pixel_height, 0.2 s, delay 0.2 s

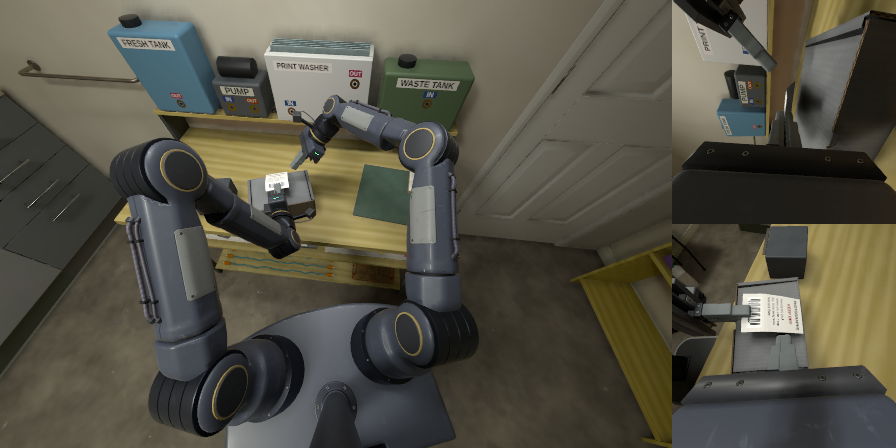R -139 530 574, -65 74 -16, -24 0 97, 0. L -190 554 492, -23 12 97, 3 99 -11, 0. Base. Camera 674, 0 84 54, 100 0 0

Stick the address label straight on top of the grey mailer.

R294164144 L279196096490500497501 B500500500
